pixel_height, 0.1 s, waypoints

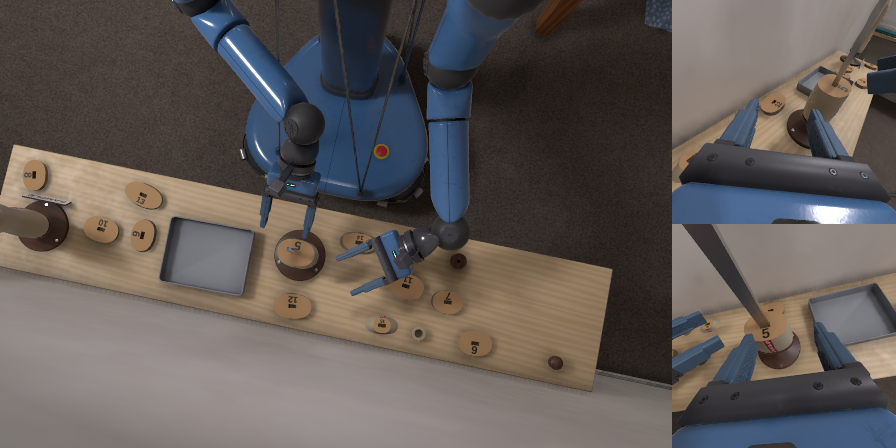R -100 1219 104, -20 61 -76, -97 0 25, 76. L 30 1264 6, -88 31 -37, -39 0 92, 65. Base. Camera 1389, 0 100 9, 100 0 0

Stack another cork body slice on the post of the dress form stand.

R248220166478520506492 L349273125 B500500500
